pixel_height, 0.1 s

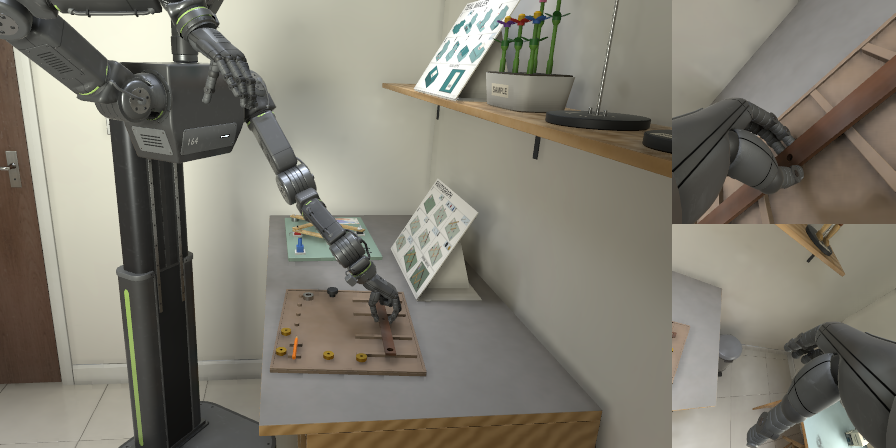R -180 76 922, 0 100 0, 87 0 -50, 81, tips 13 -10 103, 18 89 104, 3 90 105, -11 90 102, -24 88 86. L 138 625 1202, 0 100 0, -100 0 -1, 19, tips 13 -24 104, 20 -55 105, 5 -55 105, -8 -34 52, -17 -33 47. Base. Camera 657, 1 30 95, 100 -3 0

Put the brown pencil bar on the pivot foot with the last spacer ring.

R228099581500500500500 L383307058500500500485t501487496i499509498m500506498r500500498l500500498 B500500500
